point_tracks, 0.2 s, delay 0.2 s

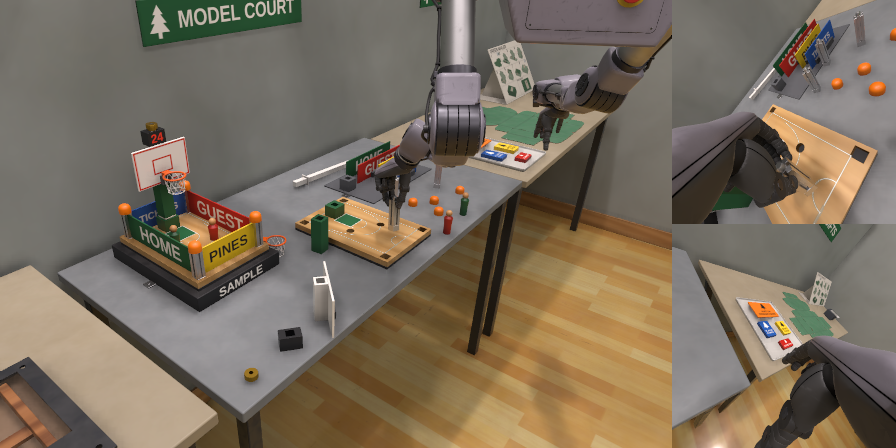R 670 -271 1669, -1 87 49, 16 -48 86, 96, tips 15 -12 123, 26 105 124, 5 106 125, -16 106 122, -40 102 103. L 159 -59 1387, -1 93 36, 48 32 -82, 17, tips 15 -30 124, 22 -63 125, 5 -61 125, -12 -42 56, -28 -40 51. Base. Camera 753, 1 -87 -49
0: (549.4, 103.0, 1.611)
1: (545.0, 145.8, 1.619)
2: (538.3, 133.6, 1.719)
3: (0.015, -0.012, 0.123)
4: (0.026, 0.105, 0.124)
5: (0.005, 0.106, 0.125)
6: (-0.016, 0.106, 0.122)
7: (-0.040, 0.102, 0.103)
10: (396.3, 157.7, 1.344)
11: (397.9, 203.2, 1.372)
12: (390.1, 199.3, 1.402)
13: (0.015, -0.030, 0.124)
14: (0.022, -0.063, 0.125)
15: (0.005, -0.061, 0.125)
16: (-0.012, -0.042, 0.056)
17: (-0.028, -0.040, 0.051)
base: (0.000, 0.000, 0.000)

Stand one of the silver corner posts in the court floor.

0: (549.3, 102.9, 1.611)
1: (544.9, 145.6, 1.619)
2: (538.2, 133.5, 1.719)
10: (386.8, 165.1, 1.295)
11: (389.3, 211.8, 1.322)
12: (382.8, 210.3, 1.337)
13: (0.016, -0.046, 0.119)
14: (0.022, -0.058, 0.123)
15: (0.005, -0.048, 0.120)
16: (-0.012, -0.043, 0.056)
17: (-0.027, -0.040, 0.051)
